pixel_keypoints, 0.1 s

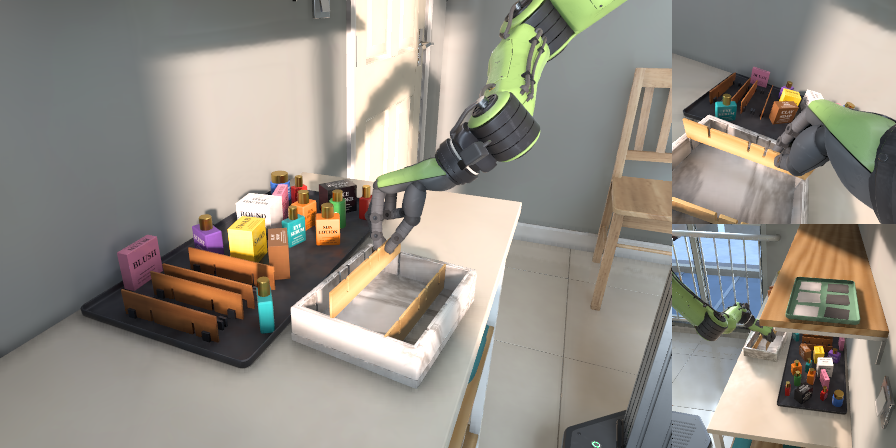R 71 26 706, -24 93 26, -82 -34 47, 0, tips 15 39 124, 24 52 126, 6 53 125, -10 43 56. Base. Camera 1189, -1 -91 -41

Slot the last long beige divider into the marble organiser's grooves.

R571407500t502511496i498494498m500496498r500500500 B500500500
